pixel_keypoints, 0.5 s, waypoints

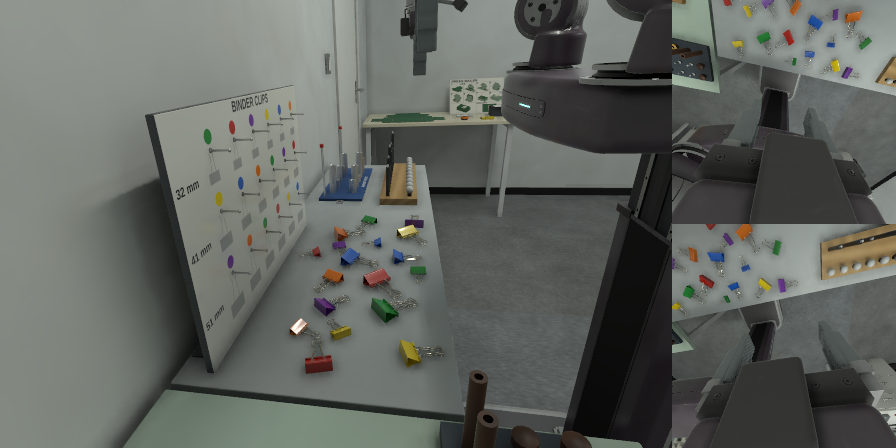R 203 -374 910, 5 93 36, 20 -36 91, 94. L 143 -288 600, 7 92 38, 15 -39 91, 62. Base. Camera 425, -5 -92 -39

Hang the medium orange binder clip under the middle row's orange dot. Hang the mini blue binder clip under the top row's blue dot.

R559302530561378527564379483 L520300640526396618542406641
